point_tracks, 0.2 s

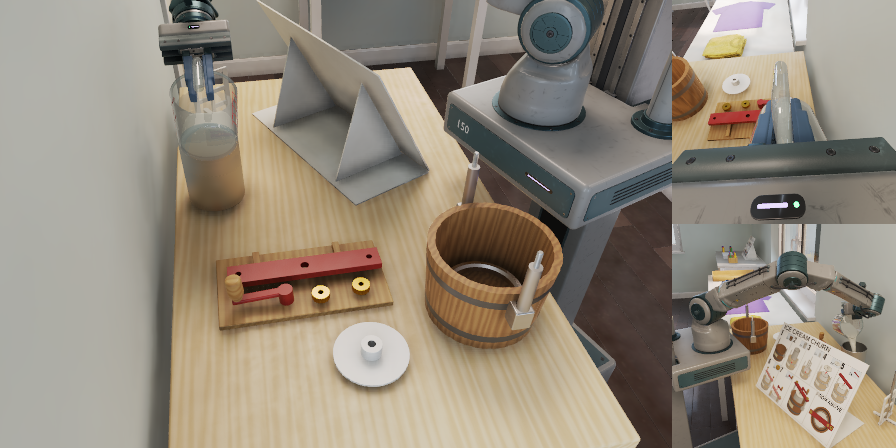R -210 -206 904, 17 91 -37, -98 12 -14, 15. Base. Camera 724, 0 -75 -66
0: (194.1, 29.9, 0.948)
1: (211.4, 89.7, 0.906)
2: (188.8, 91.8, 0.901)
base: (0.000, 0.000, 0.000)

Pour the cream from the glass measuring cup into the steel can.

0: (195.0, 28.2, 0.963)
1: (206.5, 82.7, 0.909)
2: (193.5, 83.8, 0.906)
